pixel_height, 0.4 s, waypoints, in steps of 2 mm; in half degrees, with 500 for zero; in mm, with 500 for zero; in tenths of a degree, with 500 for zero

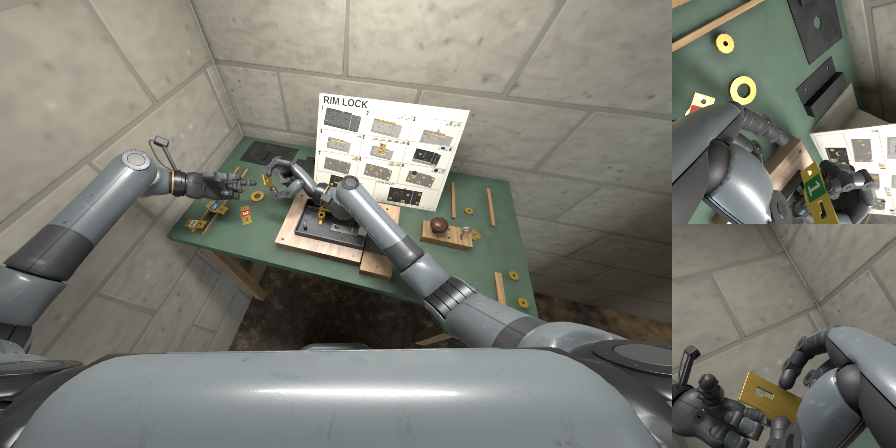R -187 459 439, -98 15 -16, -21 -43 88, 15, tips 17 24 108, 26 66 109, 6 45 64, -14 43 56. L -252 452 431, 100 1 1, 1 -87 -49, 63, tips 17 8 123, 28 -100 125, 6 -44 75, -13 -40 67. Base. Camera 1454, 0 84 55, 100 0 0

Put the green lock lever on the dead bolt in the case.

R268181497500500500485t501502499i500494498m500500501r500500500 L265183498502503500501t500500500i500500500m500500500r500500500 B500500500
